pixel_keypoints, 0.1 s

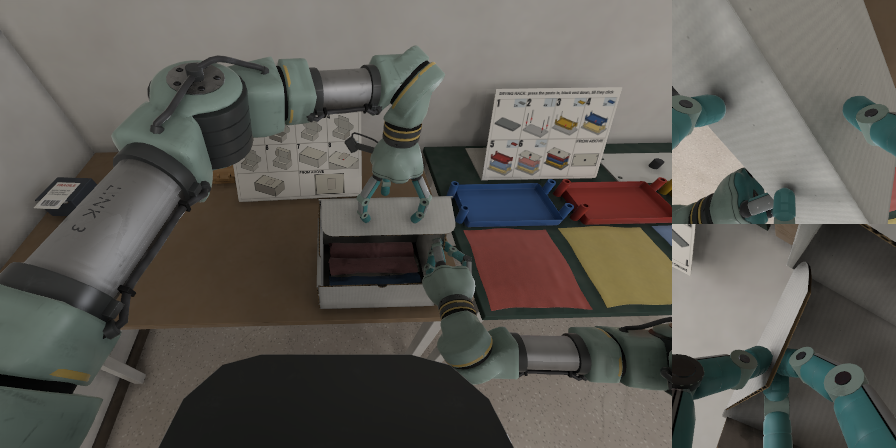R 220 48 643, 4 -64 76, -100 -5 1, 4, tips 0 -17 144, 4 -4 145, -5 -3 145. L 106 -34 590, 0 70 71, -1 -71 70, 91, tips 0 53 147, 46 -26 147, -47 -27 147. Base. Head 0 50. Camera 724, 0 -64 -77

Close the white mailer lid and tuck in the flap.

R613598499608531499589529500t500514493i473490479m527491480 L558399527547453516553504523t500500500i500499501m501500500 B500500500
